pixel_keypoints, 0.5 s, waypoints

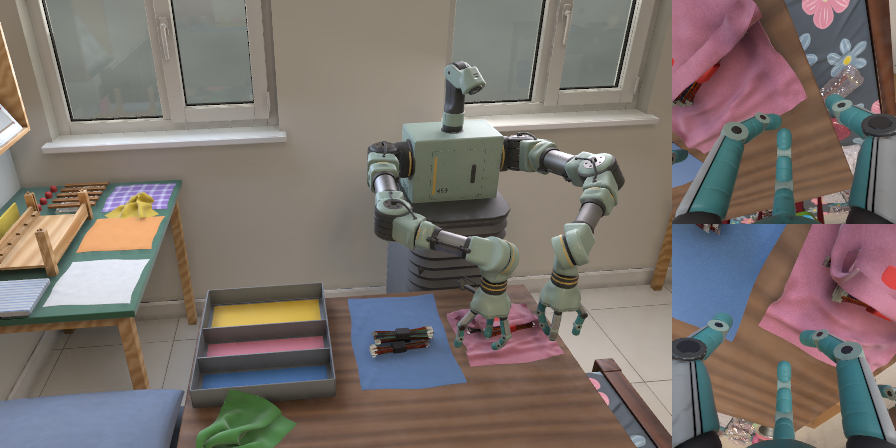R 368 282 1390, 2 88 47, 99 -8 11, 68, tips 0 -71 148, 25 15 149, -22 13 146. L 538 269 1407, 1 88 47, 99 -7 11, 39, tips 0 59 147, 10 -6 147, -10 -6 146. Base. Camera 973, -2 -88 -47

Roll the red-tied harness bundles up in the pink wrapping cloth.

R653610500624674499672666501t500488498i519511499m483510501 L723600500725658500704662500t500500500i500500500m500500500 B500500500
